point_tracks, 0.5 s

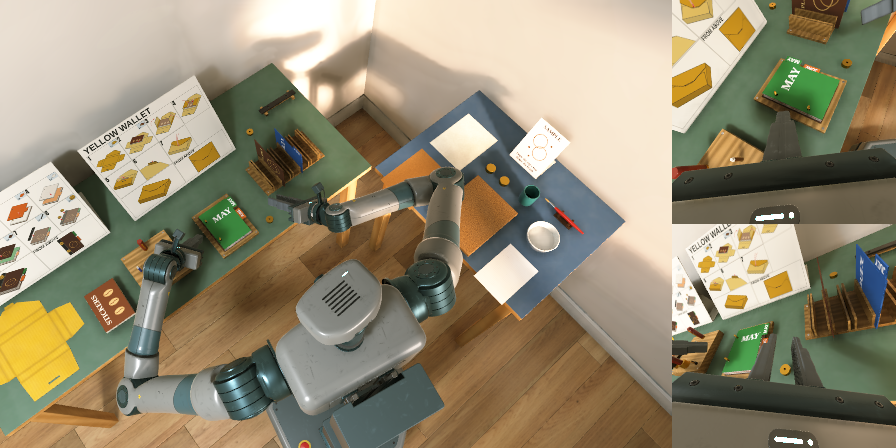R -193 -76 1688, -77 -23 60, 64 -29 71, 26. L -430 48 1646, 15 -28 95, 96 26 -7, 0. Base. Camera 1628, 3 -39 -92
0: (302.2, 207.0, 1.616)
1: (269.5, 201.1, 1.672)
2: (280.0, 197.4, 1.705)
10: (181.0, 251.0, 1.532)
11: (200.3, 239.2, 1.645)
12: (194.3, 237.6, 1.646)
base: (0.000, 0.000, 0.000)

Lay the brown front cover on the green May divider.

0: (305.6, 193.0, 1.608)
1: (278.9, 186.0, 1.687)
2: (290.4, 179.0, 1.705)
10: (181.0, 251.0, 1.532)
11: (200.2, 239.2, 1.645)
12: (194.2, 237.6, 1.647)
